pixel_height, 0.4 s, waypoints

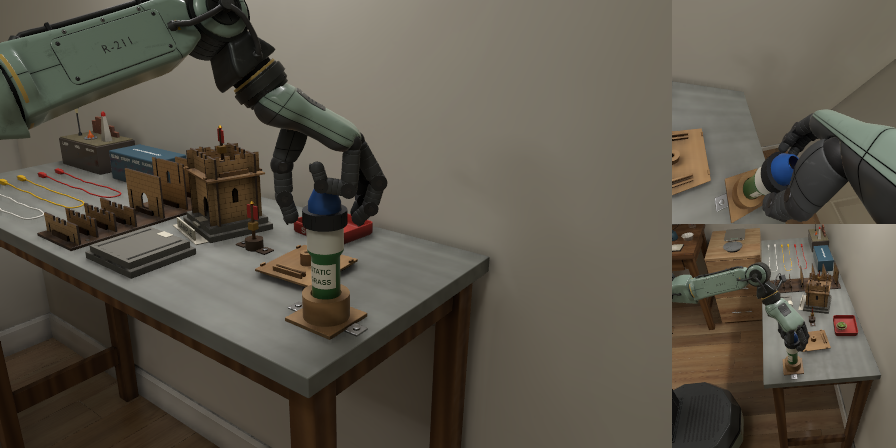R -18 248 736, 0 100 -1, 100 0 4, 66, tips 20 14 149, 30 99 150, 8 99 150, -13 48 79. Base. Camera 405, 0 34 94, 100 1 0

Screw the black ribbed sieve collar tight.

R323209157501444501501t500500500i500500500m500500500r500501500 B500500500
